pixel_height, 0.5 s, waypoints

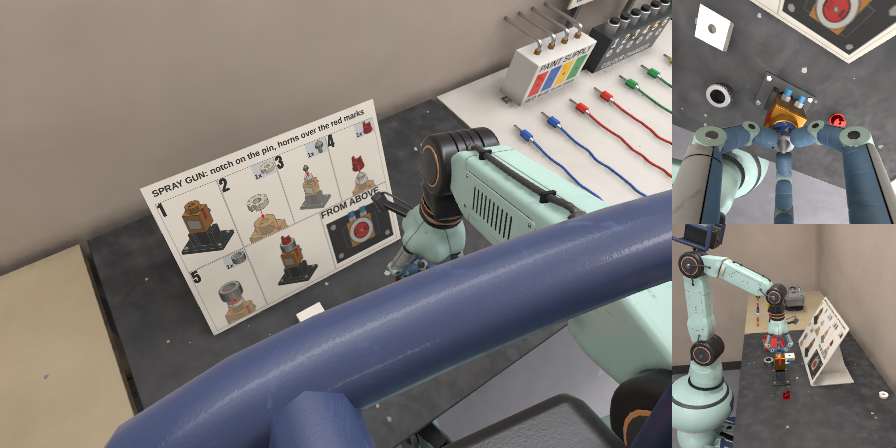R 154 623 353, 0 100 0, 88 0 48, 17, tips 0 -17 132, 14 8 132, -14 8 132. Camera 772, 2 82 57, 100 -2 0

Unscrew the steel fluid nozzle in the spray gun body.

R419266149500412500485t500519484i473485473m526484473
